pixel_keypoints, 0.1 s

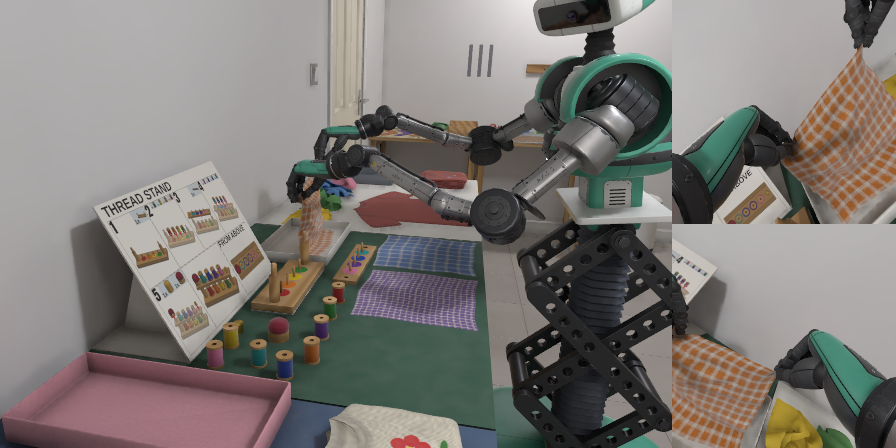R -42 -176 1498, -47 87 14, -88 -47 -7, 0, tips 13 43 125, 21 49 125, 4 47 126, -13 47 122, -28 49 109. L -89 -68 1323, -41 76 50, 75 59 -29, 0, tips 16 -44 124, 22 -54 126, 3 -47 126, -13 -47 122, -27 -49 109. Base. Camera 496, 1 -95 -30

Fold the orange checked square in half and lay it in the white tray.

R497357506481417507473410506t504522492i499488495m500494497r500500500l500501500 L474408507460470506454463506t501483493i499511496m501506497r500500500l500500500 B500500500
